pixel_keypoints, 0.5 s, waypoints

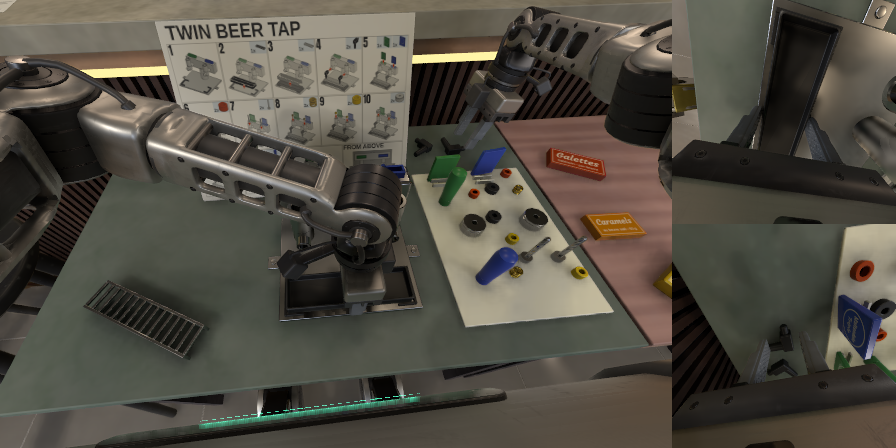R 297 -201 619, -17 59 79, 20 80 -56, 42. L 28 101 430, -1 57 82, -9 -82 57, 61. Base. Head -6 55. Camera 428, 0 -57 -82

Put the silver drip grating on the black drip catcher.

R661291500621356500634381499 L523530462513550478521632464 B500500500 E499500
